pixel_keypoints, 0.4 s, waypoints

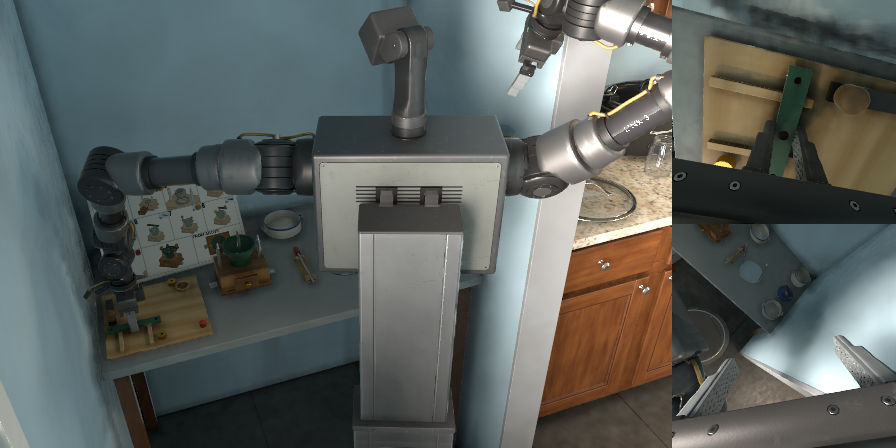R 370 -318 1347, -15 41 90, 26 -86 43, 110. L -538 264 1765, 3 84 55, -33 -51 79, 22. Base. Camera 1201, -3 -83 -55

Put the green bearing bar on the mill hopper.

R705206500 L286575487294625482296632492 B500500500
